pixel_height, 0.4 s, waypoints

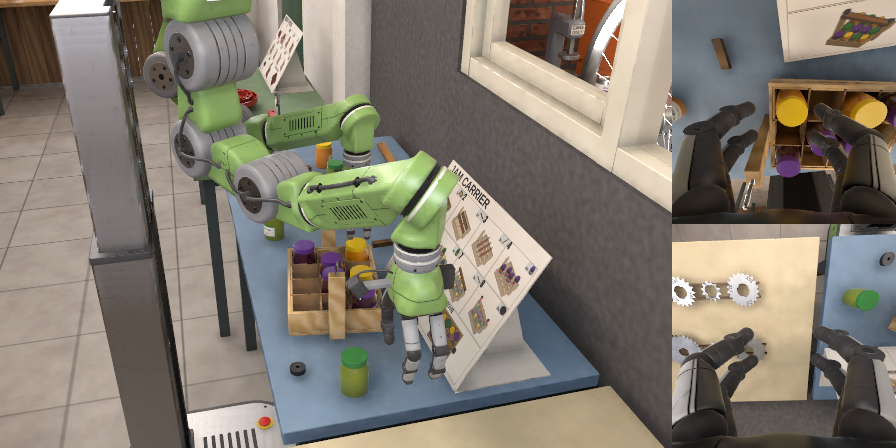R 101 601 720, 0 100 0, -23 0 97, 66, tips 18 -41 147, 18 41 147, -18 41 147, -18 -41 147. L 42 714 1295, 1 100 0, 7 0 -100, 65, tips 18 41 147, 18 -40 147, -18 -39 146, -18 39 146. Base. Camera 841, 0 48 88, 100 1 0

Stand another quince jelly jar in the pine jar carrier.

R410351240500500500499t500500500i500500500m500500500r500500500 L364191133500466501501t500500499i500498500m500499500r500501500 B500500500
